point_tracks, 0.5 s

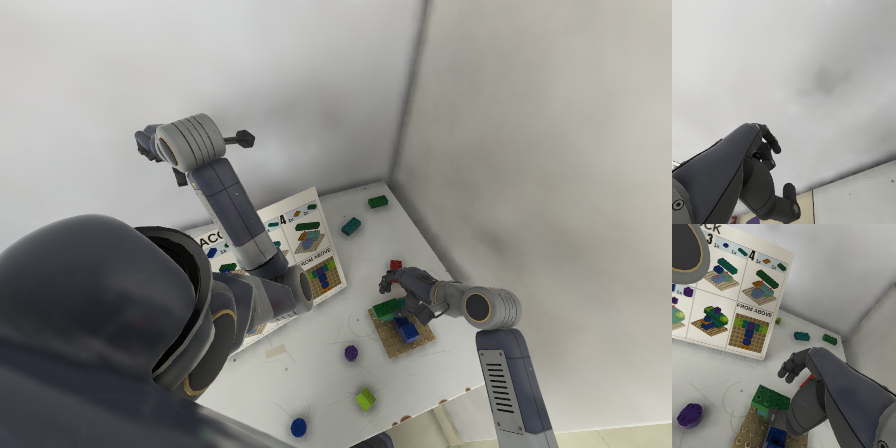R 131 178 644, -32 63 71, -34 -77 54, 44, tips 15 18 124, 24 76 125, 7 76 125, -10 42 59, -22 40 53. L -342 -120 580, -46 46 76, 50 84 -21, 29, tips 16 -16 107, 16 -76 107, 6 -44 74, -10 -40 66, -21 -39 59. Base. Head 33 50. Camera 711, 0 -64 -77
0: (418.6, 273.7, 0.559)
1: (397.4, 312.5, 0.627)
2: (385.1, 287.2, 0.661)
3: (0.015, 0.018, 0.124)
4: (0.024, 0.076, 0.125)
5: (0.007, 0.076, 0.125)
6: (-0.010, 0.042, 0.059)
7: (-0.022, 0.040, 0.053)
10: (172.7, 124.1, 0.488)
11: (176.6, 175.2, 0.575)
12: (167.9, 156.5, 0.585)
13: (0.016, -0.016, 0.107)
14: (0.016, -0.076, 0.107)
15: (0.006, -0.044, 0.074)
16: (-0.010, -0.040, 0.066)
17: (-0.021, -0.039, 0.059)
base: (0.000, 0.000, 0.000)
head: (0.571, 0.874)

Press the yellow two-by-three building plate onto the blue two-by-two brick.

0: (417.4, 294.2, 0.438)
1: (390.6, 311.9, 0.544)
2: (377.7, 280.4, 0.554)
3: (0.015, 0.017, 0.124)
4: (0.024, 0.077, 0.126)
5: (0.007, 0.077, 0.126)
6: (-0.010, 0.040, 0.064)
7: (-0.021, 0.039, 0.058)
10: (172.8, 124.2, 0.489)
11: (176.4, 174.5, 0.576)
12: (168.4, 157.5, 0.585)
13: (0.017, -0.018, 0.107)
14: (0.017, -0.076, 0.108)
15: (0.006, -0.044, 0.073)
17: (-0.021, -0.039, 0.060)
